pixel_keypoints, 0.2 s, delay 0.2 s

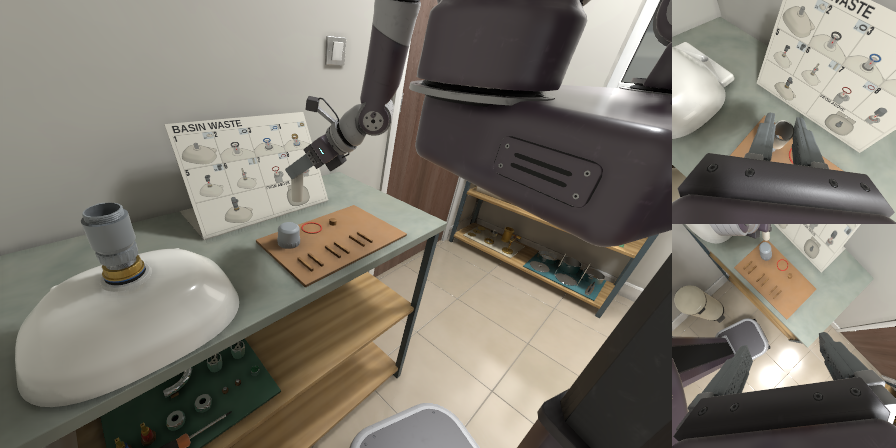R 338 -293 625, -48 70 53, -8 -63 77, 94. L -91 -127 706, -75 37 55, 37 -46 81, 27. Camera 458, 6 -86 -50

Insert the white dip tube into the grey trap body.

R712193500678297500650275500 L468350377431395374422404378
